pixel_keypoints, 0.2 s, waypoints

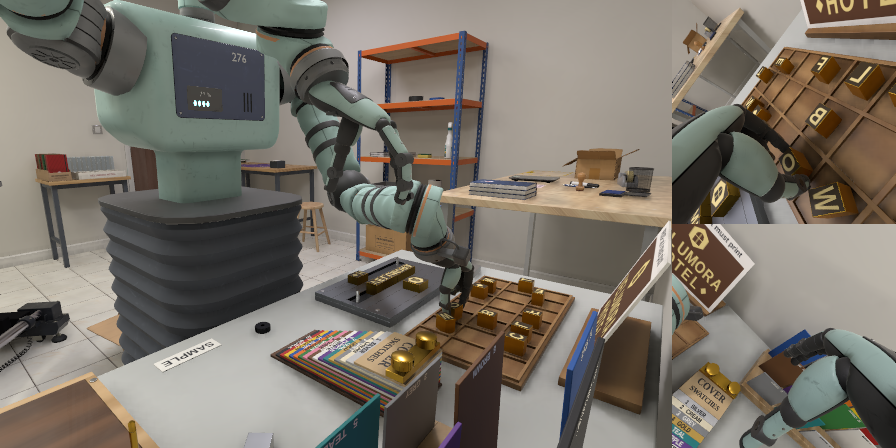R 32 -40 415, 0 98 22, 76 14 -63, 81, tips 13 -10 103, 18 89 104, 3 90 105. L 198 137 633, 1 97 22, -76 15 -64, 17, tips 13 -18 104, 12 -61 105, 6 -36 63. Base. Camera 303, 0 -98 -22

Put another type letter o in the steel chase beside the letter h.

R530271500494439500568451500 L621518501609627498624616503t500500500i500501500m500500500
